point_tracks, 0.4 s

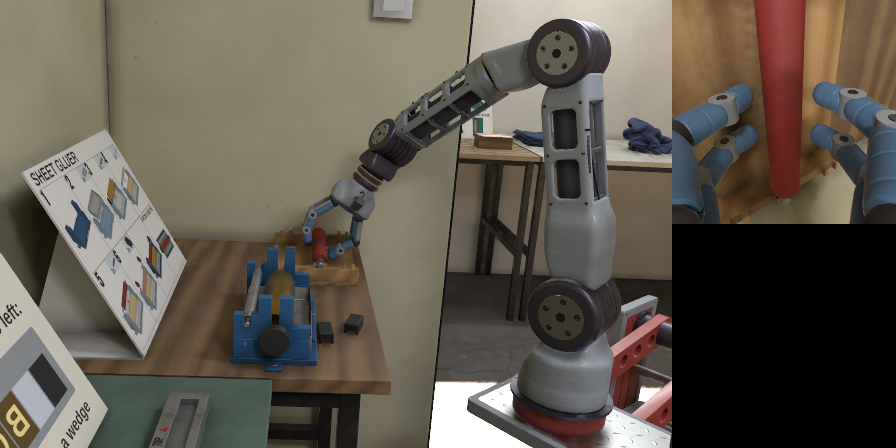R -31 38 1387, -58 79 20, -81 -55 -19, 43, tips 18 -30 147, 18 29 146, -18 29 146, -18 -30 147. Base. Camera 454, 5 -96 -27
0: (354.1, 195.0, 1.364)
1: (332.6, 250.0, 1.393)
2: (307.4, 233.2, 1.381)
3: (0.018, -0.030, 0.147)
4: (0.018, 0.029, 0.146)
5: (-0.018, 0.029, 0.146)
6: (-0.018, -0.030, 0.147)
base: (0.000, 0.000, 0.000)

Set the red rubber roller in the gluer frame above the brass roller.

0: (353.5, 196.0, 1.364)
1: (331.1, 250.3, 1.393)
2: (307.5, 234.6, 1.382)
3: (0.018, -0.026, 0.147)
4: (0.018, 0.026, 0.146)
5: (-0.018, 0.026, 0.146)
6: (-0.018, -0.026, 0.147)
